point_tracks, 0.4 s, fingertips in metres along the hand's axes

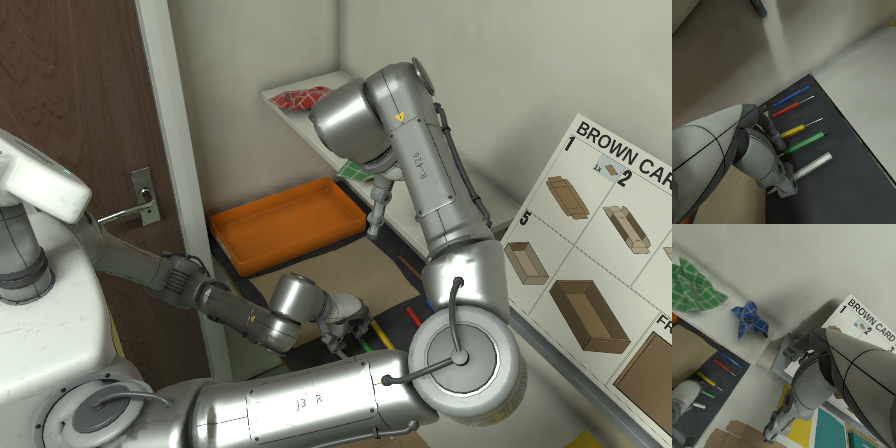R 102 -13 972, 0 77 64, 86 -33 39, 104, tips 9 -10 133, 25 112 135, 7 113 135, -11 113 131. L 29 241 1340, 5 75 66, -76 46 -46, 12, tips 16 -31 122, 18 -71 124, 7 -47 81, -11 -43 71. Base. Camera 1108, -1 -77 -64
0: (408.8, 146.0, 0.896)
1: (368.5, 227.9, 0.948)
2: (436.5, 201.1, 0.996)
3 thumb: (0.009, -0.010, 0.133)
4 index: (0.025, 0.112, 0.135)
5 middle: (0.007, 0.113, 0.135)
6 ring: (-0.011, 0.113, 0.131)
10: (347.1, 301.4, 1.261)
11: (343.2, 344.6, 1.333)
12: (354.8, 336.2, 1.347)
13 thumb: (0.016, -0.031, 0.122)
14 index: (0.018, -0.071, 0.124)
15 middle: (0.007, -0.047, 0.081)
16 ring: (-0.011, -0.043, 0.071)
base: (0.000, 0.000, 0.000)

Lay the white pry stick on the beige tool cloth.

0: (408.9, 146.1, 0.896)
1: (368.6, 228.0, 0.948)
2: (436.5, 201.3, 0.996)
10: (349.6, 309.3, 1.278)
11: (343.5, 352.8, 1.346)
12: (355.2, 344.7, 1.363)
13 thumb: (0.016, -0.030, 0.122)
15 middle: (0.007, -0.047, 0.080)
16 ring: (-0.011, -0.044, 0.072)
